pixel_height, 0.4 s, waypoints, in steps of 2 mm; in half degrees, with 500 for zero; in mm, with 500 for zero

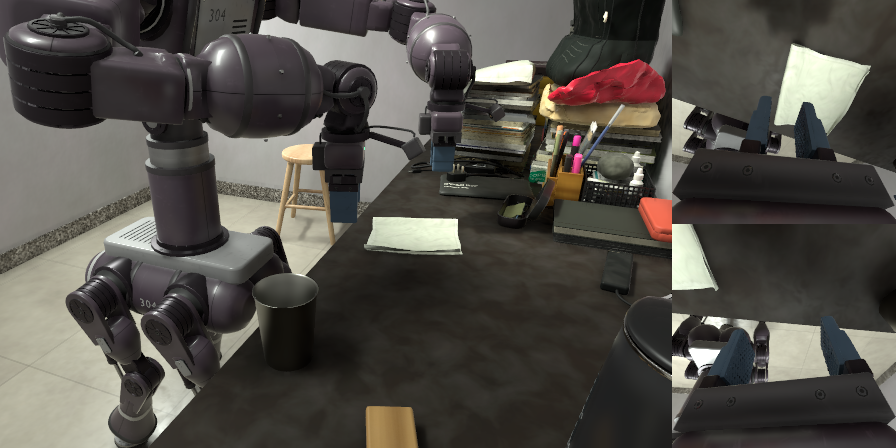R 15 288 720, 1 100 0, -9 0 -100, 73. L 206 294 953, 1 100 -1, -8 0 -100, 28. Camera 1172, 0 41 91, 100 0 0

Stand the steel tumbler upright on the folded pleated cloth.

R298226451499500500521 L432125459500500501500
